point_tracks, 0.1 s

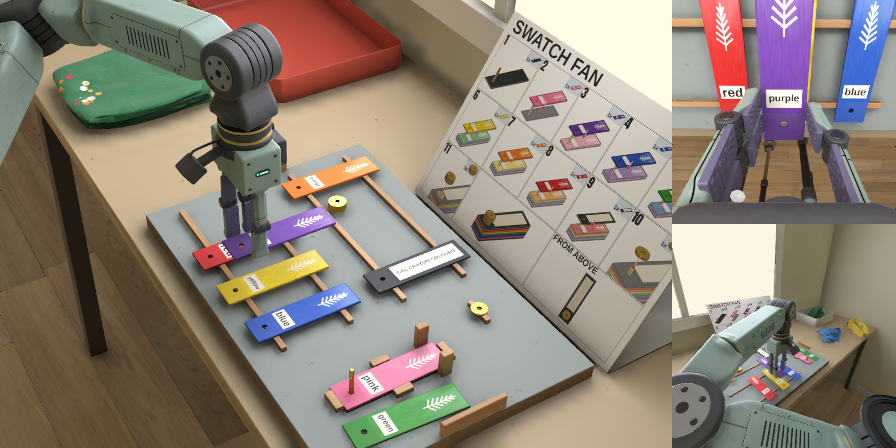R -108 11 1244, -2 77 63, 51 55 -66, 39. Base. Camera 903, 1 -78 -63
0: (245.2, 153.7, 1.168)
1: (238.7, 218.9, 1.264)
2: (259.9, 245.0, 1.225)
base: (0.000, 0.000, 0.000)

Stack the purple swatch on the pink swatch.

0: (269.7, 172.9, 1.133)
1: (263.5, 240.8, 1.226)
2: (282.6, 264.0, 1.192)
